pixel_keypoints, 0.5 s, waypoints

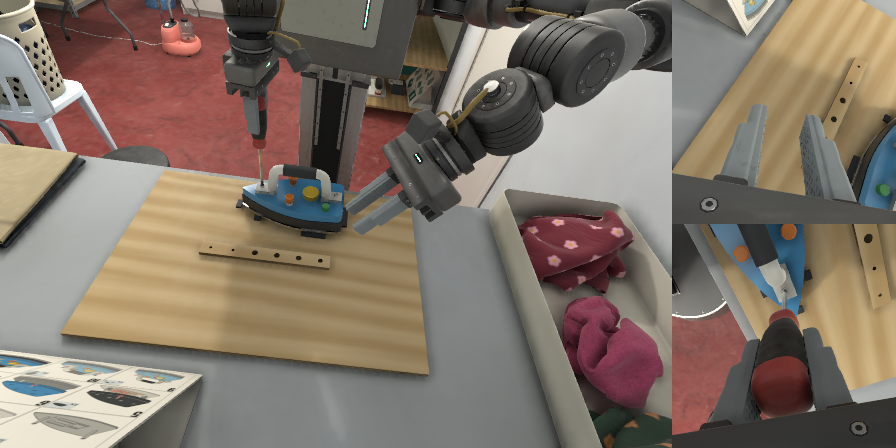R -143 -187 601, -11 65 75, -22 72 -66, 29. L 33 -12 452, -76 55 36, -26 -75 61, 26. Camera 1367, 11 -65 -75

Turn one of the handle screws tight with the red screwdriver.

R417245503428347479417347527 L598406500
